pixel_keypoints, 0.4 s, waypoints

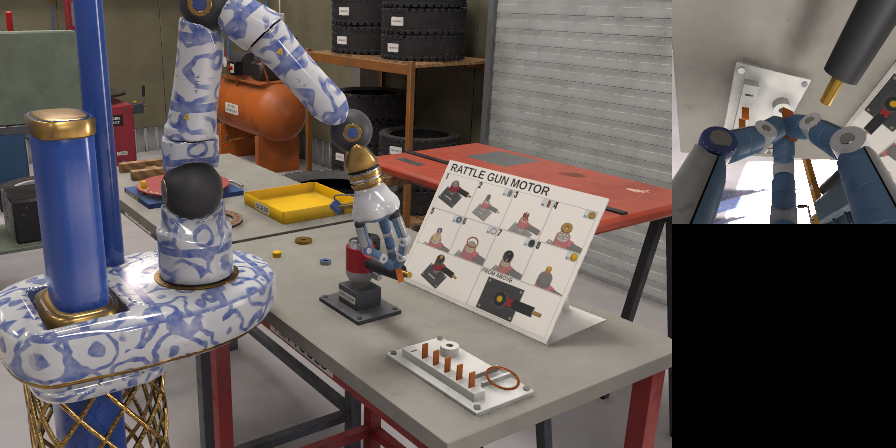R 103 68 1356, 31 92 24, 89 -37 28, 0, tips 0 -6 146, 7 4 146, -8 4 146. Base. Camera 637, 0 -95 -30

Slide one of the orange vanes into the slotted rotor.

R515387572517476579527474576t500508496i490495493m511494494 B500500500
